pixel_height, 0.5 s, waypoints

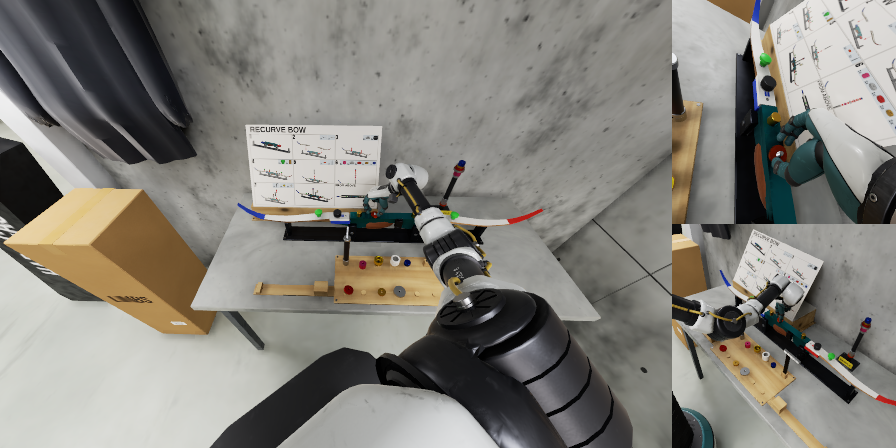R 151 621 639, 0 100 -2, -82 1 57, 27, tips 16 28 123, 24 70 125, 6 71 124, -10 42 58, -22 41 53. Base. Head -34 47. Camera 756, 0 73 68, 100 0 0

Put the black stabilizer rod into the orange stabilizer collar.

R373209151500500500508t499496501i500503500m500502500r500498508l501498506 B500500499
